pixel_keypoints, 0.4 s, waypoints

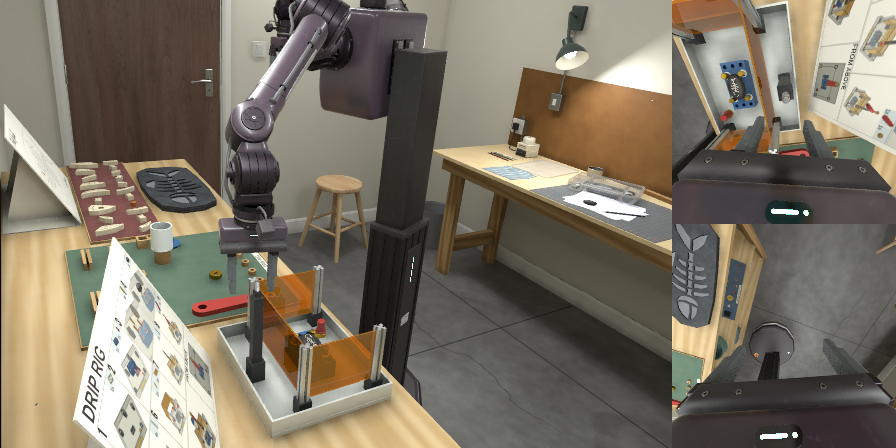R -181 -533 1897, -8 92 39, 58 -28 77, 110. L -149 107 950, -8 92 39, -96 3 -28, 55. Base. Camera 655, 8 -92 -39

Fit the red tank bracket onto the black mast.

R449221500 L410474555390558568428566537 B500500500
